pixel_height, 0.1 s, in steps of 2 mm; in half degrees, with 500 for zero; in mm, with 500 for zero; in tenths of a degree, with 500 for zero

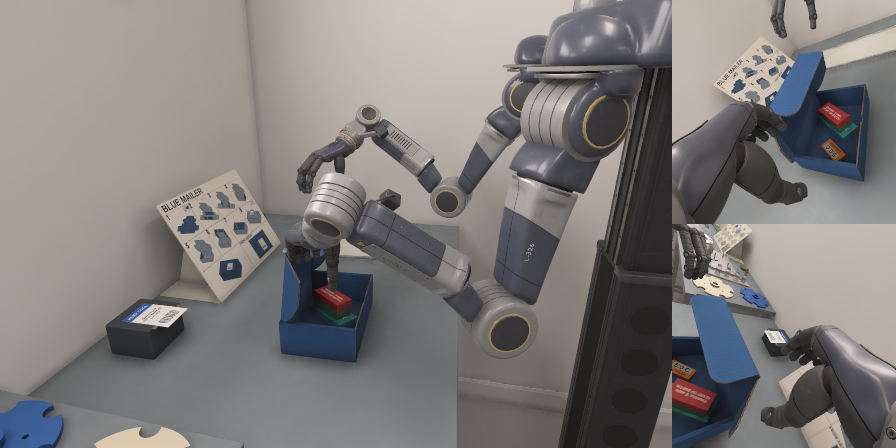R -42 296 1045, -20 93 -29, -78 -33 -53, 73, tips 15 3 124, 21 91 125, 4 91 125, -13 91 122, -28 93 108. L -33 343 698, 2 96 27, 41 24 -88, 73, tips 15 -3 124, 21 -91 125, 4 -91 125, -13 -91 122, -27 -91 108. Base. Camera 1388, -1 35 94, 100 3 0

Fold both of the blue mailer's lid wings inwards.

R321190546500500500501t500500501i500500501m500500500r500500500l500499500 L304248537507491506501t500500500i500500500m500500500r500500500l500498500 B500500500
